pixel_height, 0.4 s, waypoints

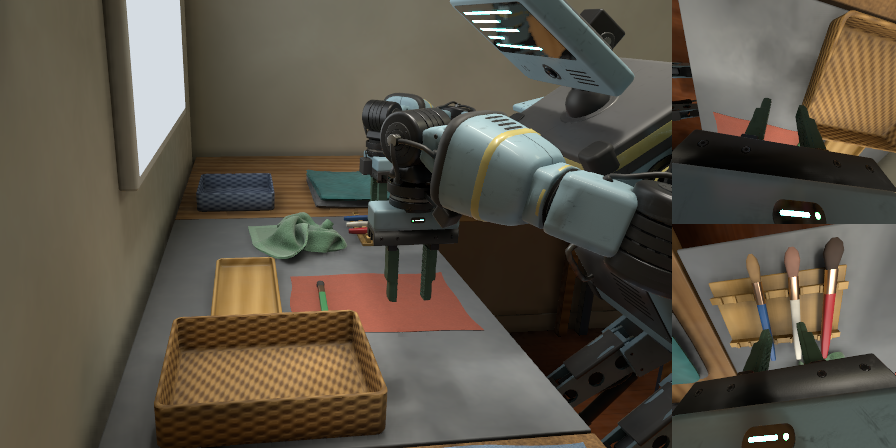R 108 404 1390, 0 100 0, 25 0 -97, 35. L 106 341 764, 1 100 -1, -99 1 -14, 36. Base. Camera 472, 1 31 95, 100 -2 0

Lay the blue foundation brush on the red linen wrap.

R379203061501512499500 L408289131 B500500500
